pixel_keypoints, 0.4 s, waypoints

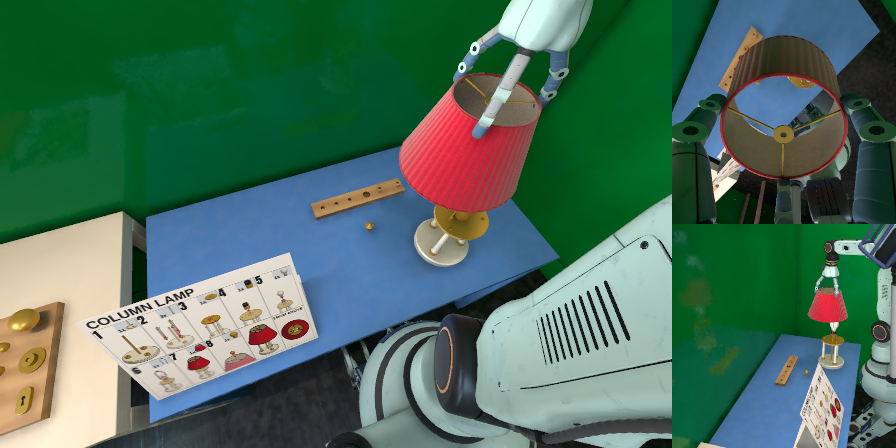R 252 -197 420, -2 50 87, 49 76 -42, 137, tips 0 -77 148, 67 37 148, -66 38 148. Base. Head -18 61. Camera 793, 0 -49 -87

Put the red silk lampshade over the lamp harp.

R750240619665314582725391601t500509502i490493503m512494503 B500500500 E501500
